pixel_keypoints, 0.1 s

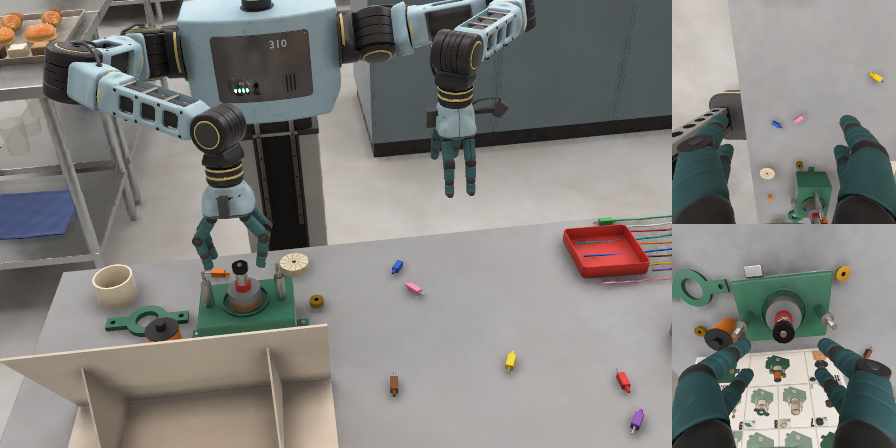R -167 53 1166, 6 91 42, 100 -5 -3, 69, tips 18 -42 131, 19 43 131, -19 43 131, -19 -43 131. L 209 -97 1255, 6 82 57, 8 57 -82, 112, tips 19 66 131, 19 -66 131, -19 -66 131, -19 66 131. Base. Camera 885, -6 -82 -57

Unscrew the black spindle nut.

R393464510381563509421560510t500512500i500489500m500489500r500511500 L617327500622446500607392500 B500500500
